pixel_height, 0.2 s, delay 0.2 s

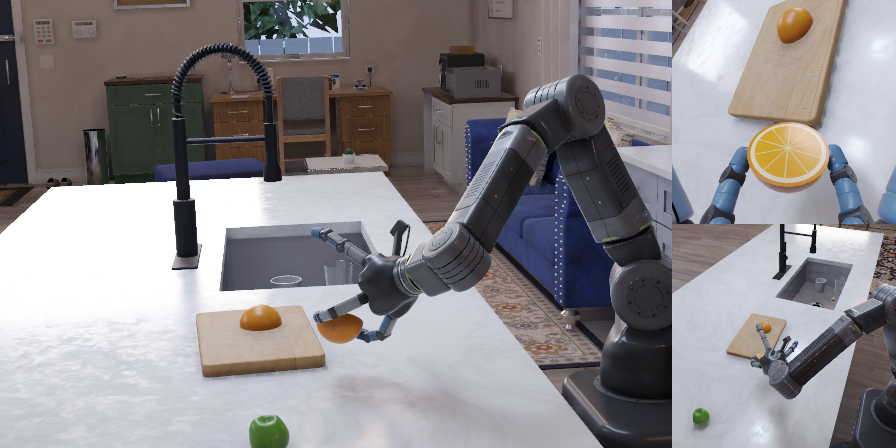R -4 457 1574, -64 42 64, 42 89 -18, 150, tips 0 -116 126, 115 0 128, 8 54 148, -51 0 148. Camera 576, -1 21 98, 100 4 0

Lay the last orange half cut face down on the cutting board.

R326300116472516500489t500499499i500500500m492489499r514508498
